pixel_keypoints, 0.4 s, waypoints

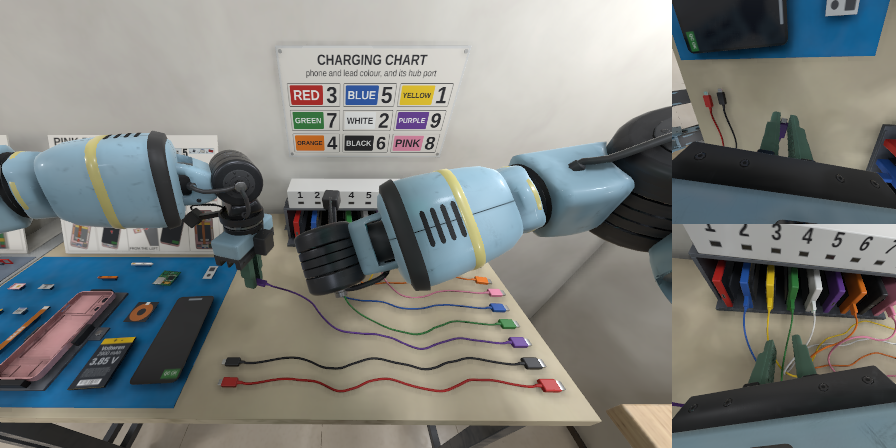R 10 56 469, 8 8 99, 95 -30 -5, 24. L -164 108 446, -5 86 50, 24 -48 84, 12. Base. Head 0 37. Camera 426, 0 -80 -61

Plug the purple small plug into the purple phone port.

R485583376487562413505544405 L455453574456531534450538558 B500500500
